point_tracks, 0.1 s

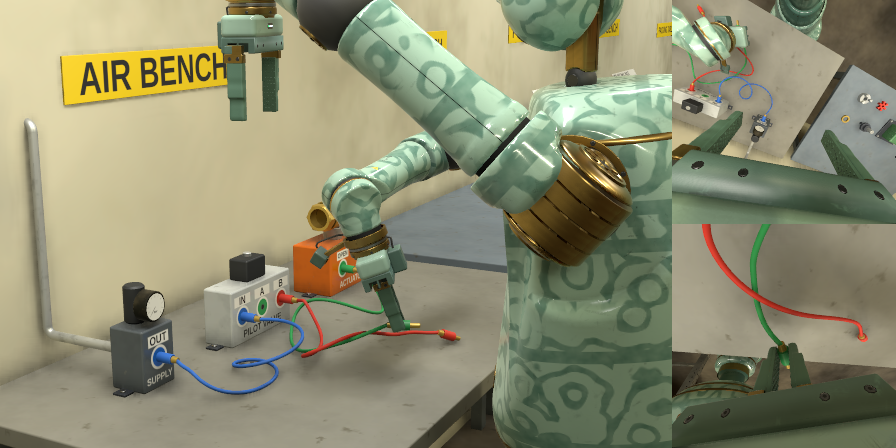R 96 152 1544, 35 92 18, 7 -22 97, 14. L -108 -157 1321, 1 98 21, -28 21 -94, 110. Base. Camera 1434, -1 -98 -22
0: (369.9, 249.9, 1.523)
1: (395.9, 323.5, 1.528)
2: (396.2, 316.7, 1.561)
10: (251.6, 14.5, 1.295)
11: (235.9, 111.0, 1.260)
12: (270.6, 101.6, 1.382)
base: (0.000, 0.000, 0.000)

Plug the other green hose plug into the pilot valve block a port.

0: (367.9, 239.0, 1.523)
1: (395.4, 309.7, 1.541)
2: (393.5, 305.9, 1.560)
10: (251.7, 14.5, 1.295)
11: (236.0, 111.0, 1.260)
12: (270.6, 101.6, 1.382)
